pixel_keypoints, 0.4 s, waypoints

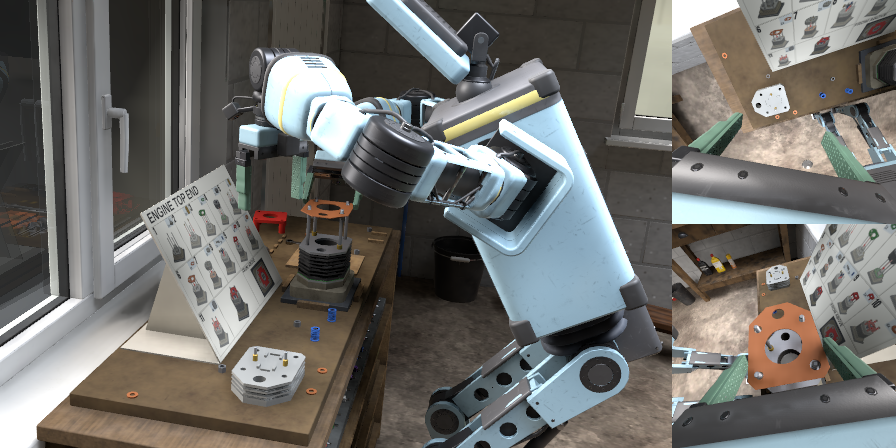R -11 -53 1638, -19 82 -54, -98 -12 16, 103. L -107 -46 1225, -6 95 29, 66 -18 73, 110. Base. Camera 665, 7 -95 -29

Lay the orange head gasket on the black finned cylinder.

R503430508517497509468489508 L438352500
